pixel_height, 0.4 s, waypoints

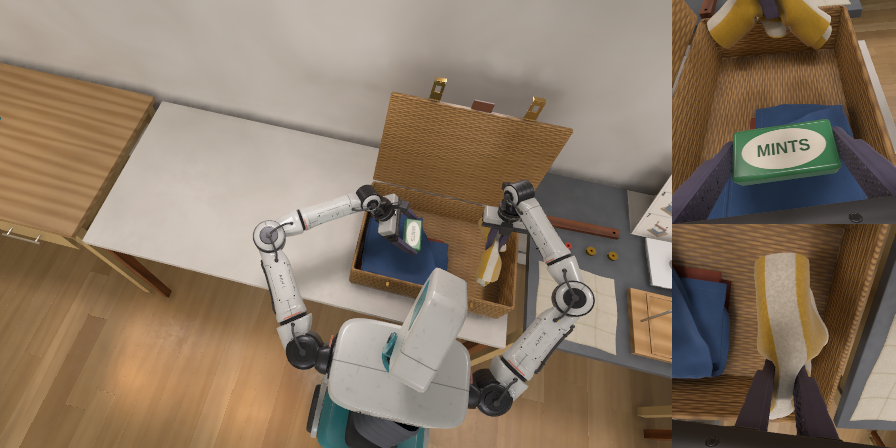R 539 1201 513, 6 98 -20, 97 -10 -24, 20. L 289 1215 557, 65 75 -10, -15 0 -99, 109. Base. Camera 1412, 3 90 44, 100 -3 0

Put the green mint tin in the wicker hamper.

R485252131493500493498 L421234179501510500495 B500500500
